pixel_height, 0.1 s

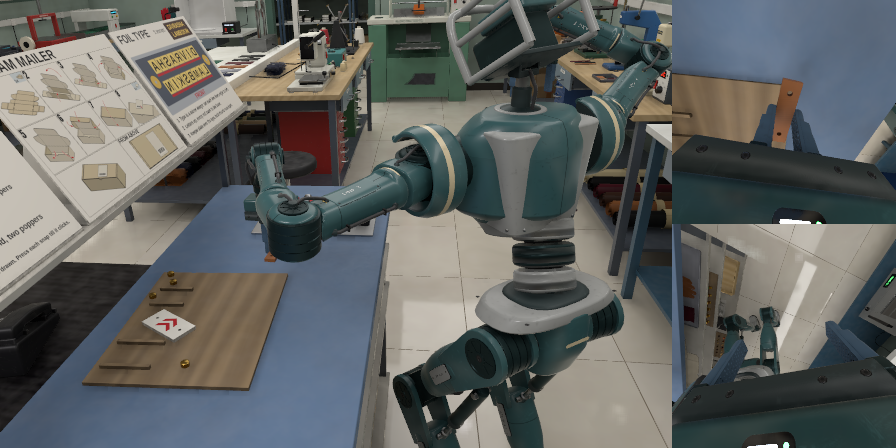R 509 324 1477, 0 100 0, 90 0 44, 110. L -161 561 1078, 0 100 -2, 98 0 -22, 23. Base. Camera 646, -2 43 90, 100 5 0

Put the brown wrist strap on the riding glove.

R530089321 L287233085501498500490 B500500500
